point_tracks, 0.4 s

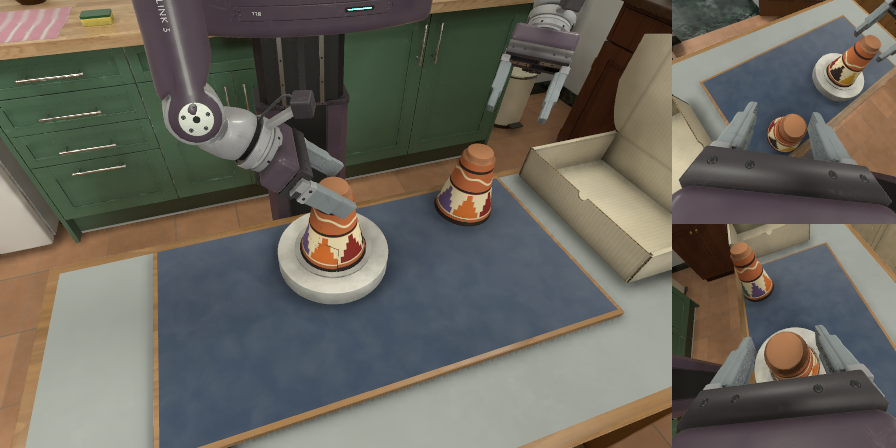R 2 -55 581, 75 34 58, 19 72 -66, 81. L 294 -187 636, -34 94 6, -89 -34 30, 70. Camera 561, 1 -69 -72
0: (268.0, 149.8, 0.512)
1: (330.5, 164.5, 0.614)
2: (343.4, 209.7, 0.548)
10: (544.2, 35.1, 0.629)
11: (488.8, 100.1, 0.649)
12: (546.1, 114.1, 0.622)

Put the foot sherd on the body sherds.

0: (242.6, 129.2, 0.483)
1: (312.4, 147.1, 0.587)
2: (324.4, 195.6, 0.516)
10: (544.2, 35.0, 0.629)
11: (488.8, 100.0, 0.649)
12: (546.1, 114.0, 0.622)
